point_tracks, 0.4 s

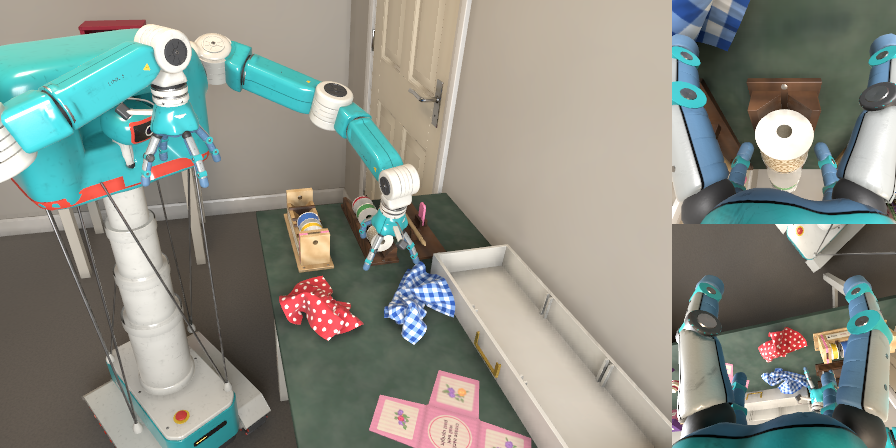R -285 -104 898, -2 84 54, 71 -37 60, 126, tips 0 -73 123, 72 0 123, 0 72 123, -72 0 123. L 119 53 1198, -8 67 74, -54 59 -60, 126, tips 0 88 115, 88 0 115, 0 -58 123, -58 0 123. Base. Camera 739, 2 -84 -54
0: (171.3, 103.9, 0.833)
1: (144.4, 179.2, 0.855)
2: (215.5, 155.6, 0.942)
3: (0.000, -0.073, 0.123)
4: (0.072, 0.000, 0.123)
5: (0.000, 0.072, 0.123)
6: (-0.072, 0.000, 0.123)
10: (390.9, 210.9, 1.109)
11: (368.1, 263.3, 1.154)
12: (396.6, 226.5, 1.241)
13: (0.000, 0.088, 0.115)
14: (0.088, 0.000, 0.115)
15: (0.000, -0.058, 0.123)
16: (-0.058, 0.000, 0.123)
base: (0.000, 0.000, 0.000)

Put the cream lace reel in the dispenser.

0: (171.2, 103.9, 0.834)
1: (144.4, 179.2, 0.855)
2: (215.4, 155.6, 0.942)
10: (390.6, 211.0, 1.108)
11: (368.3, 262.9, 1.154)
12: (396.1, 227.0, 1.240)
14: (0.087, 0.000, 0.115)
15: (0.000, -0.048, 0.124)
16: (-0.047, 0.000, 0.124)
